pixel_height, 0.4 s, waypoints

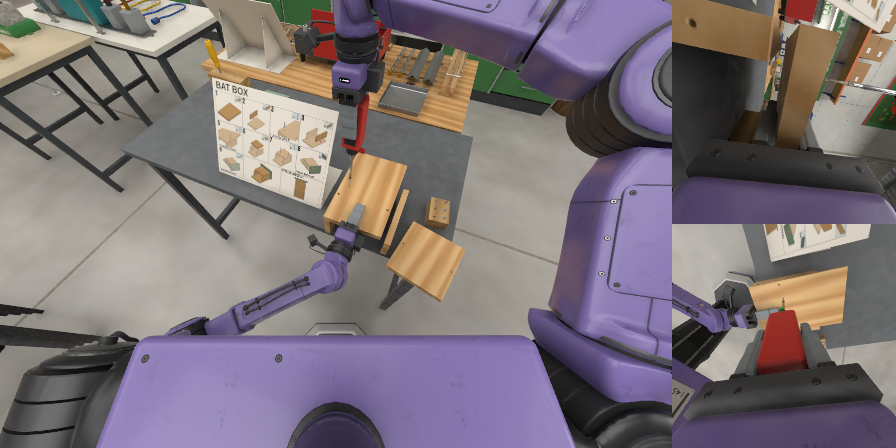R 38 301 409, 5 100 -4, 40 1 92, 46. L 67 545 353, 41 0 91, -1 -100 0, 22. Base. Head 0 60. Camera 636, 0 87 50, 100 0 0

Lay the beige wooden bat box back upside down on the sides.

R341130317502499501490 L358210093502501500478 B500500500
